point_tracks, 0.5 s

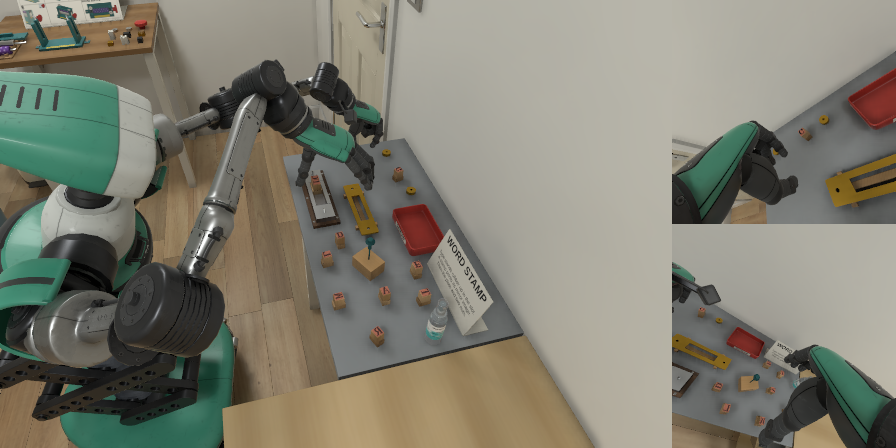R -5 -82 759, 1 69 72, 99 -8 6, 96, tips 15 -12 123, 21 106 124, 4 106 125, -13 107 122, -28 104 102. L 73 -201 1075, -2 63 77, -92 28 -26, 18, tips 15 -24 124, 15 -70 126, 7 -43 74, -10 -40 66, -22 -39 59. Camera 765, -1 -69 -72
0: (330.6, 119.2, 0.672)
1: (299.8, 179.7, 0.755)
2: (363.9, 174.9, 0.762)
3: (0.015, -0.012, 0.123)
4: (0.021, 0.106, 0.124)
5: (0.004, 0.106, 0.125)
6: (-0.013, 0.107, 0.122)
7: (-0.028, 0.104, 0.102)
10: (367.4, 104.4, 0.982)
11: (356.8, 146.1, 1.070)
12: (370.3, 142.6, 1.080)
13: (0.015, -0.024, 0.124)
14: (0.015, -0.070, 0.126)
15: (0.007, -0.043, 0.074)
16: (-0.010, -0.040, 0.066)
17: (-0.022, -0.039, 0.059)

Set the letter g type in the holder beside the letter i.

0: (331.1, 119.5, 0.673)
1: (300.2, 179.9, 0.755)
2: (364.2, 175.1, 0.762)
10: (404.2, 112.5, 1.017)
11: (389.6, 151.2, 1.107)
12: (402.1, 147.0, 1.119)
13: (0.015, -0.023, 0.124)
14: (0.015, -0.071, 0.126)
15: (0.006, -0.043, 0.074)
17: (-0.021, -0.039, 0.059)
